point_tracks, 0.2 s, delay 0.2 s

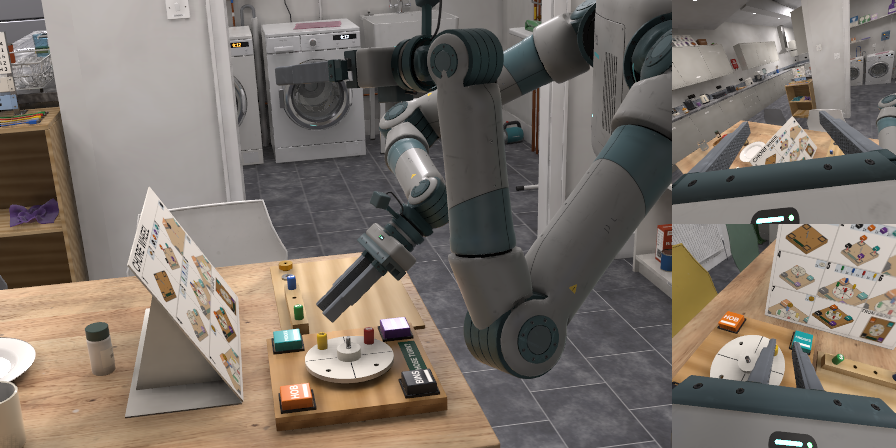R -13 147 1477, -70 71 0, -30 -29 91, 30. L -18 -211 1196, -66 -7 75, 75 -17 64, 128. Base. Camera 738, -6 -94 -33
0: (376.5, 258.4, 1.477)
1: (331.9, 313.3, 1.454)
2: (323.6, 302.2, 1.500)
10: (381.7, 66.6, 1.106)
11: (360.4, 69.5, 1.243)
12: (280.2, 75.0, 1.148)
base: (0.000, 0.000, 0.000)

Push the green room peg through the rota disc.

0: (354.1, 238.7, 1.582)
1: (316.7, 292.1, 1.550)
2: (306.0, 282.9, 1.594)
10: (381.6, 66.0, 1.107)
11: (360.3, 69.3, 1.245)
12: (280.1, 74.6, 1.150)
